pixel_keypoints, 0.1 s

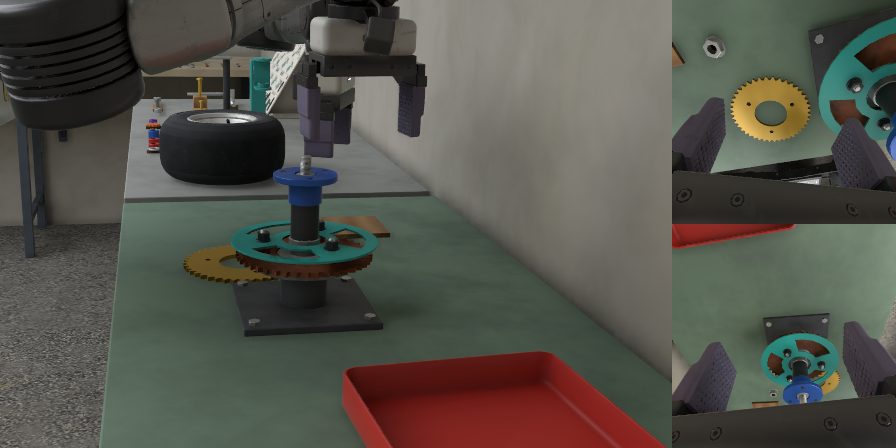R 24 -101 914, -2 96 27, -95 6 -29, 94. L -11 -114 1253, -2 96 27, -23 26 -94, 94. Base. Camera 418, 3 -96 -27

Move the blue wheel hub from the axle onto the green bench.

R527167500 L487219455466368457502349456 B500500500
